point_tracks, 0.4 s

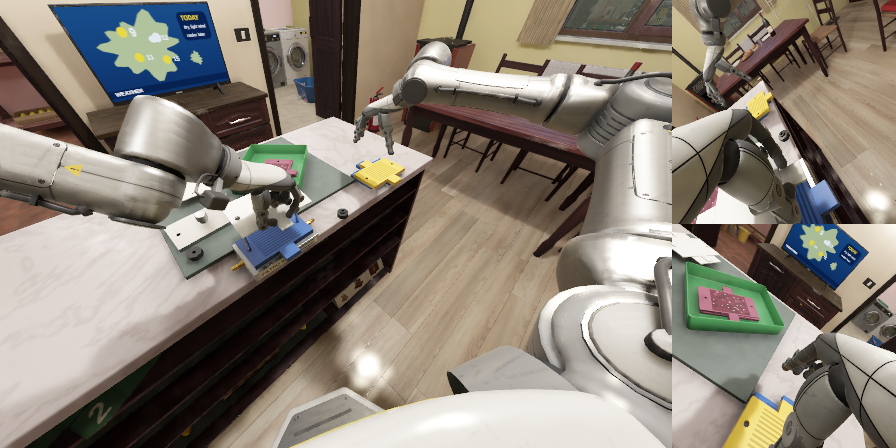R 108 -239 670, -2 70 71, -69 -52 49, 104, tips 8 -12 132, 25 109 136, 6 114 135, -11 115 130. L -112 -9 460, 0 67 74, -73 51 -45, 10, tips 17 -33 123, 19 -69 124, 7 -49 68, -11 -46 60. Base. Head -19 46. Camera 466, 0 -70 -72
0: (377.4, 99.2, 0.585)
1: (387.9, 150.6, 0.640)
2: (355.8, 136.3, 0.701)
3: (0.008, -0.012, 0.132)
4: (0.025, 0.109, 0.136)
5: (0.006, 0.114, 0.135)
6: (-0.011, 0.115, 0.130)
10: (267.4, 169.1, 0.371)
11: (274.3, 222.3, 0.453)
12: (286.6, 215.1, 0.467)
13: (0.017, -0.033, 0.123)
14: (0.019, -0.069, 0.124)
15: (0.007, -0.049, 0.068)
16: (-0.011, -0.046, 0.060)
base: (0.000, 0.000, 0.000)
head: (-0.325, 0.798)

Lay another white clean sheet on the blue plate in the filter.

0: (395.8, 97.3, 0.643)
1: (404.4, 144.2, 0.700)
2: (373.4, 131.5, 0.760)
4: (0.025, 0.115, 0.134)
10: (267.7, 172.6, 0.375)
11: (276.8, 223.5, 0.460)
12: (284.9, 218.6, 0.469)
13: (0.017, -0.040, 0.121)
14: (0.019, -0.062, 0.121)
15: (0.007, -0.048, 0.068)
head: (-0.324, 0.798)
